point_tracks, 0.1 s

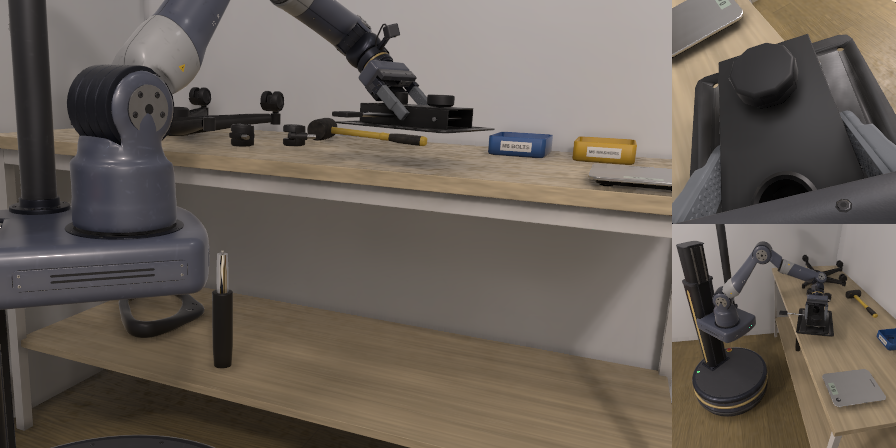R 154 -214 1237, 55 76 -35, -66 14 -74, 90. Camera 956, 3 -98 -21
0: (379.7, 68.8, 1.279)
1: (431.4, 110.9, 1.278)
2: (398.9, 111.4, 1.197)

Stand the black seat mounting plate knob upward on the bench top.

0: (386.8, 74.4, 1.330)
1: (435.3, 114.7, 1.319)
2: (404.5, 115.4, 1.249)
